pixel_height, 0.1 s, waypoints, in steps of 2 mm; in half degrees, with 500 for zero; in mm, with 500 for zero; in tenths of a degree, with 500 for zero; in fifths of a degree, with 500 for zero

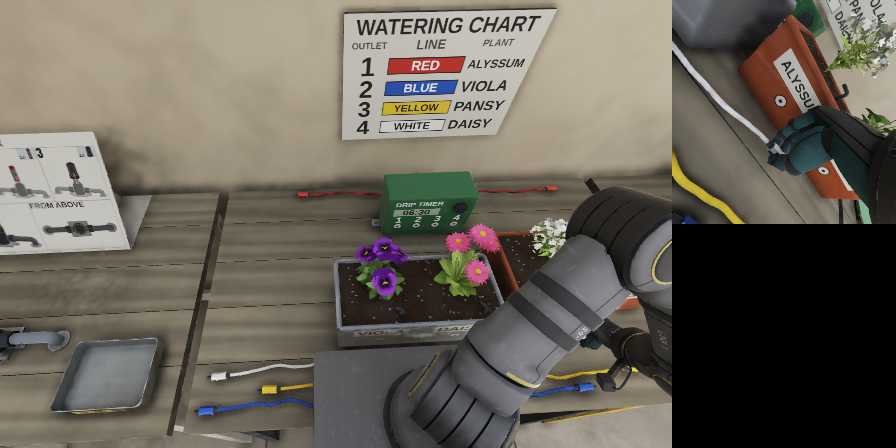R 503 674 214, 15 99 7, -15 -4 99, 9, tips 12 26 104, 20 48 105, 5 47 105. Base. Head -3 53. Camera 1559, 0 80 60, 100 0 0

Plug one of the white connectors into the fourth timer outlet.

R592324467497490500491t502519493i498491497m500491496 B500500500 E497498
